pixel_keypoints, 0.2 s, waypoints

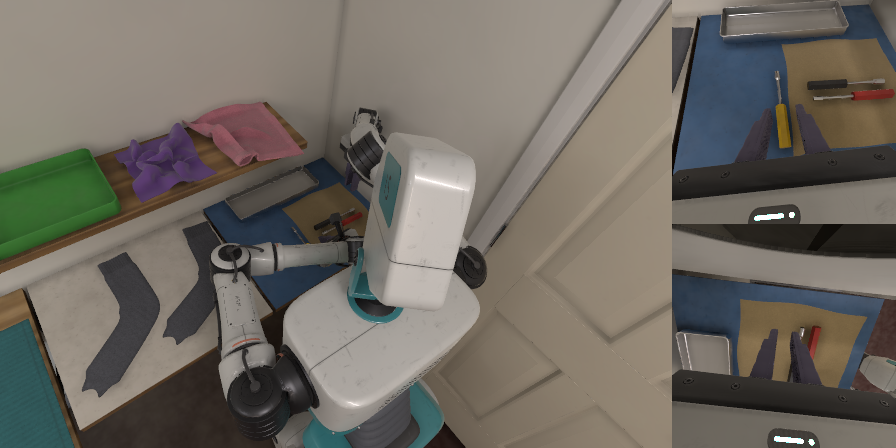R 51 -134 1311, -13 63 76, 59 67 -45, 21. L -61 61 1183, -44 -2 90, 79 -48 38, 38. Base. Camera 1020, 12 -62 -77

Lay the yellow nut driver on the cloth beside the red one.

R520399500 L496534502487522502471537502 B500500500
